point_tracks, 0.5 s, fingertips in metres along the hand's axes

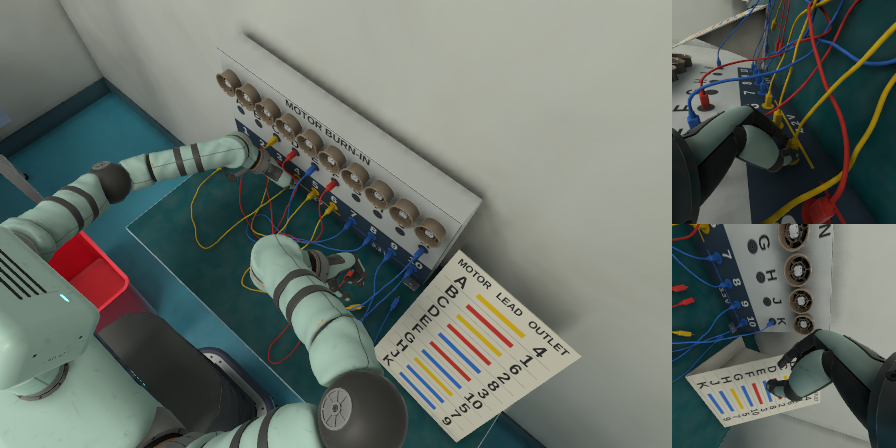R 34 123 805, 39 72 57, 68 -64 35, 12, tips 13 22 104, 13 57 105, 6 36 62. L -119 -120 1188, 34 -3 94, -78 -57 26, 1, tips 14 -30 104, 14 -49 105, 6 -38 52. Base. Camera 1075, 4 -45 -89
0: (327.4, 244.2, 0.737)
1: (347.3, 294.6, 0.800)
2: (358.7, 282.6, 0.811)
3 thumb: (0.013, 0.022, 0.104)
4 index: (0.013, 0.057, 0.105)
5 middle: (0.006, 0.036, 0.062)
10: (271.2, 176.4, 1.075)
11: (289.0, 177.5, 1.191)
12: (294.6, 181.6, 1.185)
13 thumb: (0.014, -0.030, 0.104)
14 index: (0.014, -0.049, 0.105)
15 middle: (0.006, -0.038, 0.052)
base: (0.000, 0.000, 0.000)

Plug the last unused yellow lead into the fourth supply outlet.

0: (328.0, 243.6, 0.738)
1: (347.7, 294.1, 0.801)
2: (359.2, 282.1, 0.812)
3 thumb: (0.012, 0.022, 0.104)
5 middle: (0.006, 0.037, 0.062)
10: (272.4, 175.6, 1.077)
11: (289.8, 176.5, 1.193)
12: (295.3, 180.4, 1.188)
13 thumb: (0.017, -0.056, 0.091)
14 index: (0.019, -0.022, 0.091)
